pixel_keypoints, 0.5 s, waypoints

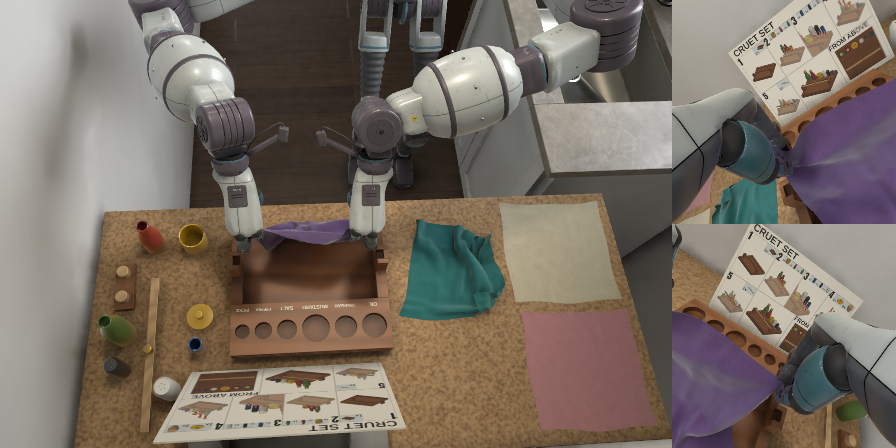R -166 21 1075, -2 41 91, 7 91 -40, 0, tips 17 46 153, 30 59 153, 6 62 154. L 50 19 1101, -3 41 91, -4 -91 41, 0, tips 20 -51 154, 31 -64 155, 5 -62 154. Base. Camera 1214, 3 -41 -91

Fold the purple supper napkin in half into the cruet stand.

R413515519420541517420554517t505514496i500494498m500498499 L527511518522538516523552516t503486495i499512495m501504498 B501500500
